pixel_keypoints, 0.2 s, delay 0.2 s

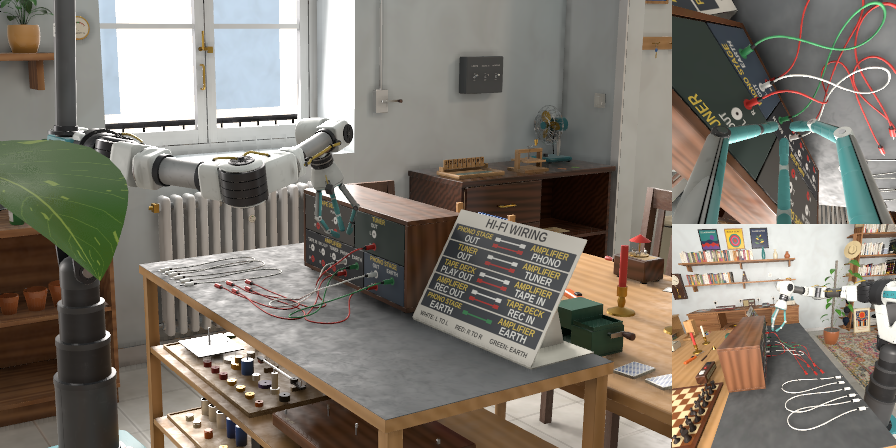R 17 18 2439, 25 84 49, -89 0 46, 21, tips 0 -17 200, 14 8 200, -15 8 199. Base. Camera 700, 0 -98 -20

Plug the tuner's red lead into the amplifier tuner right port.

R457458528463512536452514526t500500500i500500500m500500500 B500500500
